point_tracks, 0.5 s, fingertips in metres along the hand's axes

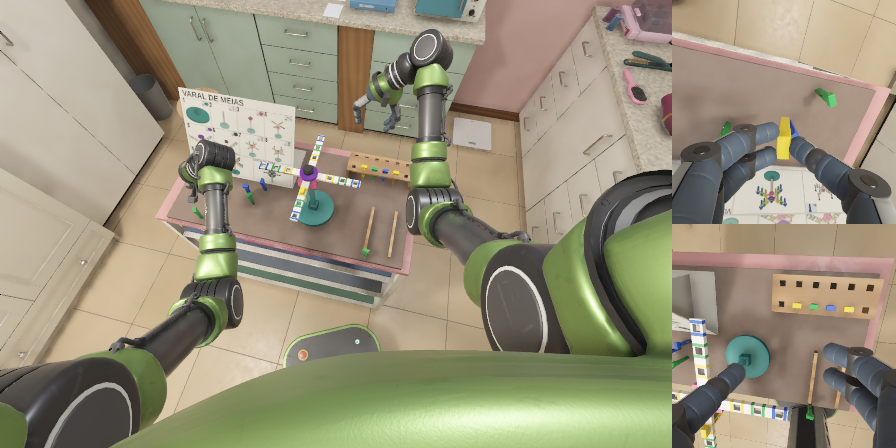R 107 -294 807, -14 38 91, 99 13 10, 65, tips 0 -42 145, 12 41 147, -12 41 147. L -398 -97 875, -16 33 93, -98 -16 -11, 7, tips 0 12 145, 12 -12 146, -12 -12 146. Base. Camera 934, 0 -44 -90
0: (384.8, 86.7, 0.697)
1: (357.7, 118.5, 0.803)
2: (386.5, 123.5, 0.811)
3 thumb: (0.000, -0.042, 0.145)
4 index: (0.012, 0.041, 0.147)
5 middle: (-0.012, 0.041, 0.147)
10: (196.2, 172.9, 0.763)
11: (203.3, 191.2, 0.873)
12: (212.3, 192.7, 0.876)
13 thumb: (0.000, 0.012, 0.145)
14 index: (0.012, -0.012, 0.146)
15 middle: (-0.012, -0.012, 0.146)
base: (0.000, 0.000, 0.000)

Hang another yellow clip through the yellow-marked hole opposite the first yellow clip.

0: (384.5, 86.7, 0.698)
1: (357.4, 118.5, 0.803)
2: (386.4, 123.4, 0.811)
10: (195.9, 172.7, 0.763)
11: (204.3, 191.2, 0.874)
12: (210.9, 192.3, 0.876)
13 thumb: (0.000, 0.005, 0.142)
14 index: (0.012, -0.006, 0.144)
15 middle: (-0.012, -0.005, 0.144)
base: (-0.012, -0.081, 0.066)
